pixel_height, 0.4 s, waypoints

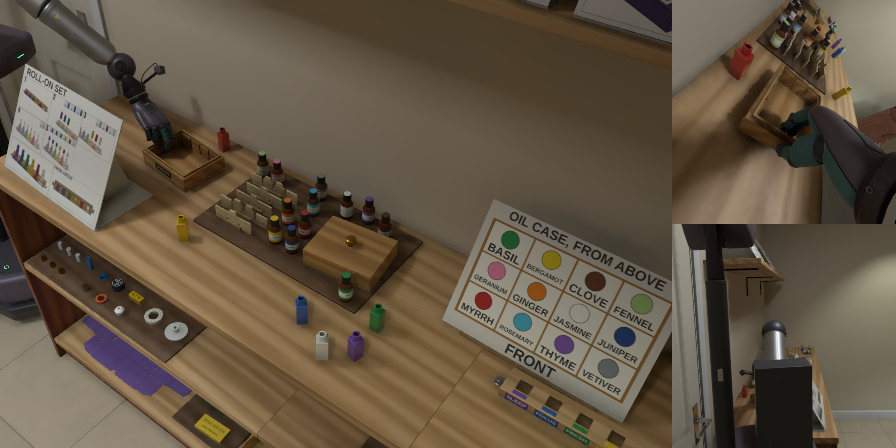R -483 1166 1632, 0 100 0, 73 0 -69, 9, tips 15 44 123, 24 67 125, 7 68 125, -10 42 56, -22 42 51. Base. Camera 1207, 1 67 74, 100 -2 0

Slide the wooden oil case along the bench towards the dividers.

R172150041500500500491t502518492i499491497m499490496r500500500l501500500 B500500500
